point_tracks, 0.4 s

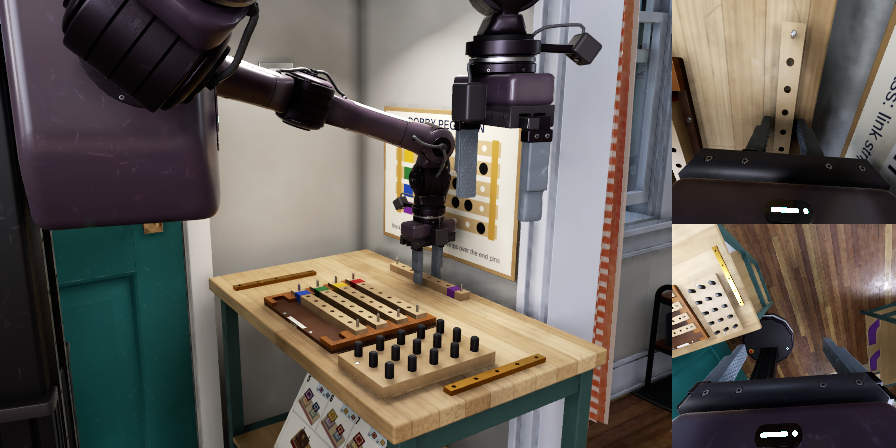R 162 -28 618, 1 97 24, 29 22 -93, 110. L 193 110 1291, 1 97 24, 86 -13 50, 37. Base. Camera 1252, -1 -97 -24
0: (500.3, 73.8, 0.590)
1: (463.0, 184.9, 0.679)
2: (532.0, 208.1, 0.558)
10: (427.4, 219.8, 1.262)
11: (436.4, 272.4, 1.306)
12: (415.3, 277.1, 1.277)
base: (0.000, 0.000, 0.000)

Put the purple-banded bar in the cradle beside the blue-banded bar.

0: (500.8, 74.0, 0.590)
1: (463.5, 185.0, 0.679)
2: (532.6, 208.3, 0.558)
10: (427.5, 220.0, 1.262)
11: (432.3, 273.6, 1.299)
12: (420.0, 276.3, 1.283)
